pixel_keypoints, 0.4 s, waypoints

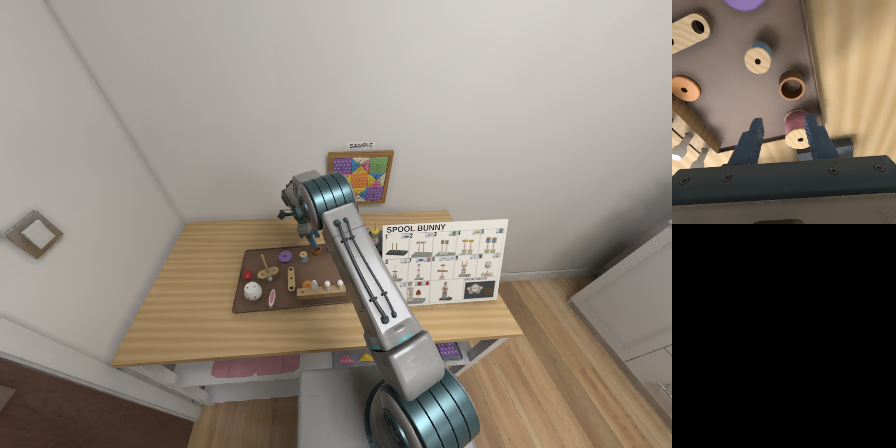R -80 64 940, 27 71 65, 10 -69 71, 46. Base. Camera 1561, 0 -72 -70

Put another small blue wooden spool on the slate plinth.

R462501499465543504468525504 B500500500
